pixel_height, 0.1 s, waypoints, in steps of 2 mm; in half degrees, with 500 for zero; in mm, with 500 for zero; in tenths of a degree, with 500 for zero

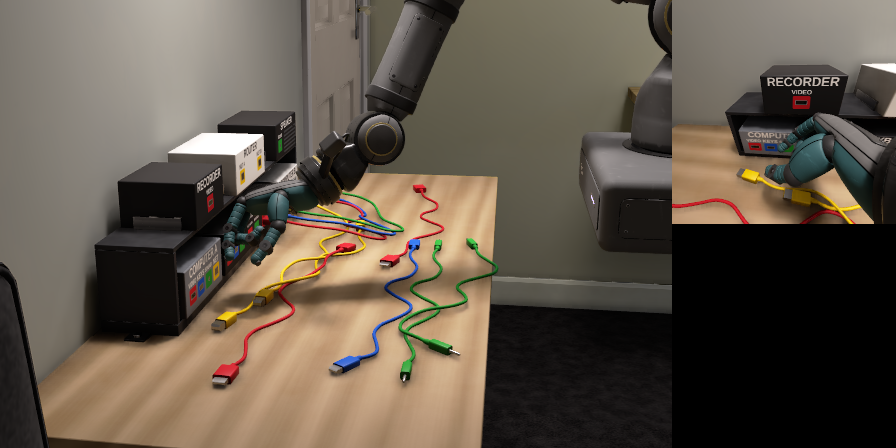R -113 335 1044, -31 69 -65, -90 0 43, 13, tips 13 21 105, 13 57 106, 6 36 63. Base. Camera 1165, 0 28 96, 100 1 0

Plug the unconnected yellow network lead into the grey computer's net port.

R232287399500501500501t499500499i500500500m500500500 B500500500
